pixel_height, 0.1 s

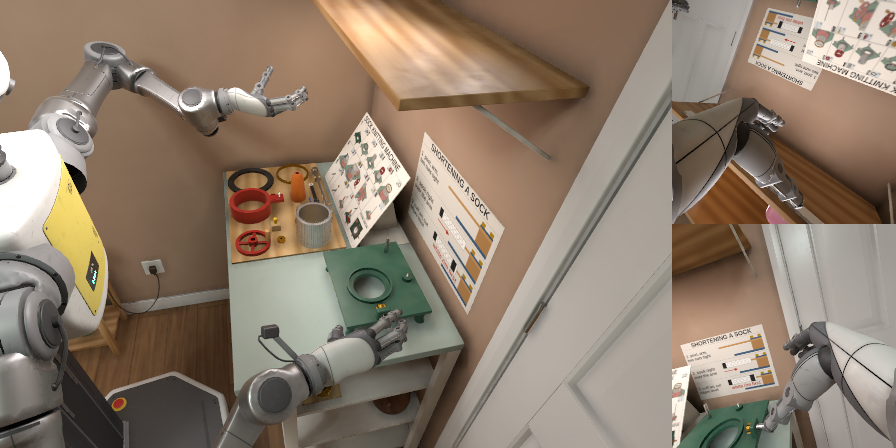R 82 630 440, 34 47 82, 90 -42 -12, 104, tips 9 -10 133, 25 112 135, 6 113 135, -11 113 131. L -115 414 1019, 65 -38 66, -75 -27 60, 104, tips 9 10 133, 25 -112 135, 7 -113 135, -11 -113 131. Base. Camera 898, 3 66 75, 100 -4 0

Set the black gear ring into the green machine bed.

R366322267500500500500t500500500i500500500m500500500r500500500 L286083482475503492500 B500500500
